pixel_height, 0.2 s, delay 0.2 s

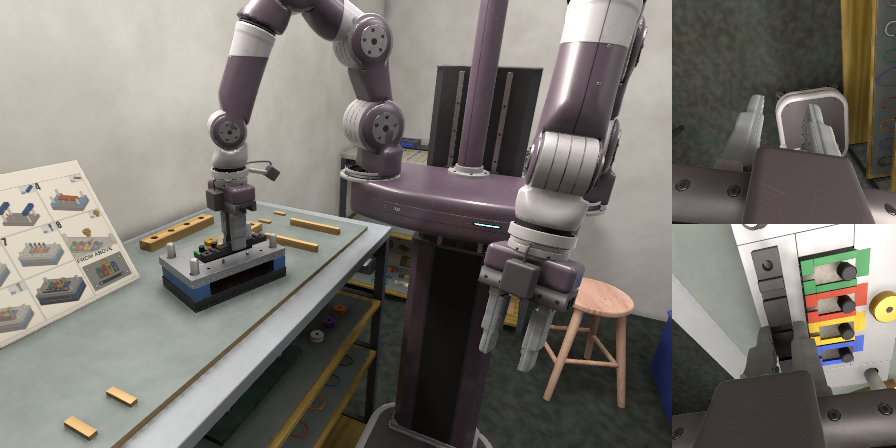R -194 341 758, 1 100 0, -71 0 70, 18. L 216 313 403, -15 98 -16, -72 1 70, 36. Base. Camera 462, 1 36 93, 100 -3 0

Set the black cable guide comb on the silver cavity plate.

R234248105500501501495 L507349148 B500500500
